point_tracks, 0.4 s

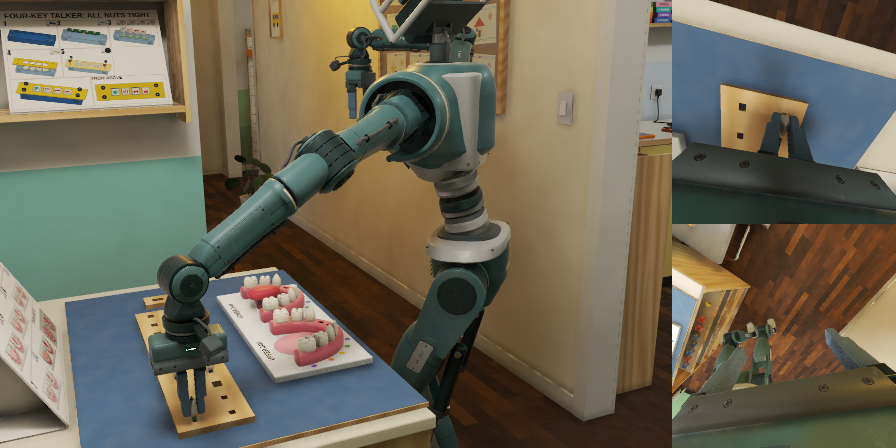R 69 -324 2018, 2 97 26, 36 -25 90, 110. L -222 282 1077, 2 96 27, -92 12 -36, 12. Base. Camera 1371, -2 -97 -26
0: (358.4, 69.1, 1.987)
1: (351.4, 113.8, 1.959)
2: (366.0, 109.2, 2.077)
10: (186.3, 333.4, 1.045)
11: (181.7, 406.8, 1.072)
12: (202.2, 402.5, 1.083)
base: (0.000, 0.000, 0.000)

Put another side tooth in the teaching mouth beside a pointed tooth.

0: (358.4, 69.1, 1.987)
1: (351.5, 113.8, 1.959)
2: (366.0, 109.2, 2.077)
10: (192.6, 292.5, 1.042)
11: (188.8, 367.0, 1.069)
12: (206.6, 363.4, 1.080)
